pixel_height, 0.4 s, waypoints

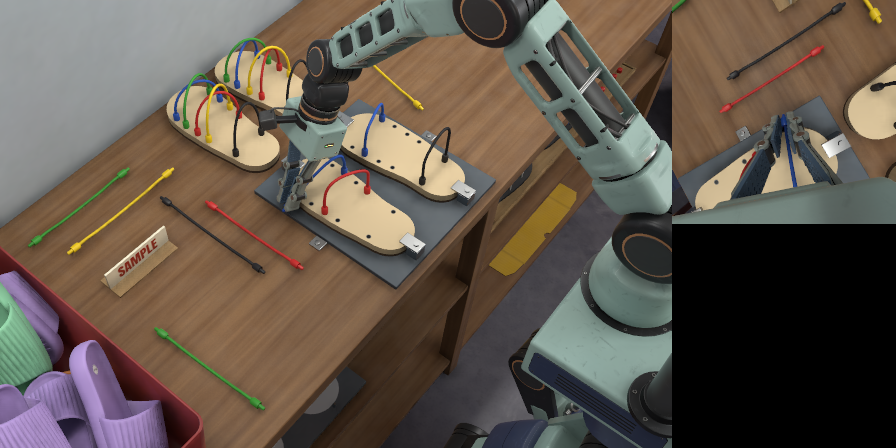R -75 1148 912, -27 94 -19, -56 0 83, 11. Base. Camera 1191, 0 80 60, 100 0 0

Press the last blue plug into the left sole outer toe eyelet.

R291186066518497474489 B500500500
